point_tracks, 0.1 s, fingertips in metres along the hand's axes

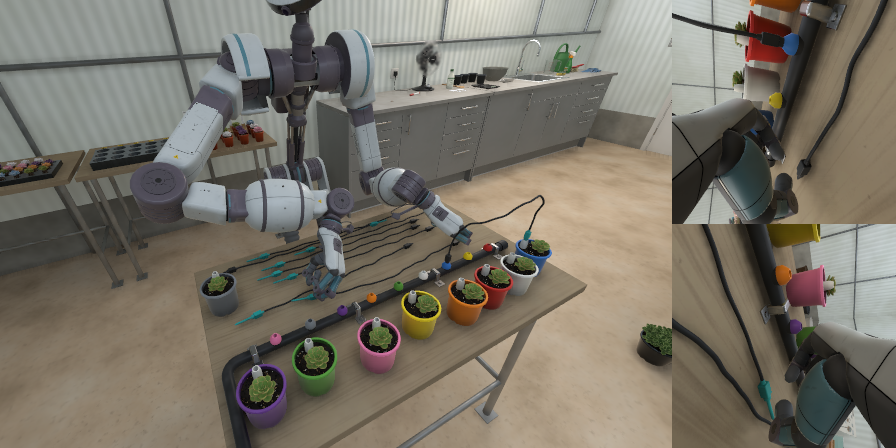R -71 181 831, -62 77 14, 44 49 -76, 15, tips 24 33 133, 25 83 136, 9 54 93. L 414 40 1024, 64 39 66, -48 -47 74, 10, tips 24 -36 134, 26 -80 136, 9 -54 93. Base. Camera 637, -3 -84 -54
0: (336.4, 256.1, 0.814)
1: (306.7, 285.2, 0.844)
2: (311.5, 293.5, 0.818)
3 thumb: (0.024, 0.033, 0.133)
4 index: (0.025, 0.083, 0.136)
5 middle: (0.009, 0.054, 0.093)
10: (443.3, 220.6, 0.945)
11: (454.1, 232.6, 1.035)
12: (461.2, 237.1, 1.013)
13 thumb: (0.024, -0.036, 0.134)
14 index: (0.026, -0.080, 0.136)
15 middle: (0.009, -0.054, 0.093)
base: (0.000, 0.000, 0.000)

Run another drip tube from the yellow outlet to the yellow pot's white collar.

0: (336.2, 255.7, 0.814)
1: (306.6, 284.8, 0.844)
2: (311.3, 293.1, 0.817)
10: (443.1, 220.5, 0.945)
11: (454.0, 232.5, 1.036)
12: (460.9, 236.9, 1.013)
13 thumb: (0.024, -0.037, 0.134)
14 index: (0.026, -0.080, 0.135)
15 middle: (0.009, -0.054, 0.092)
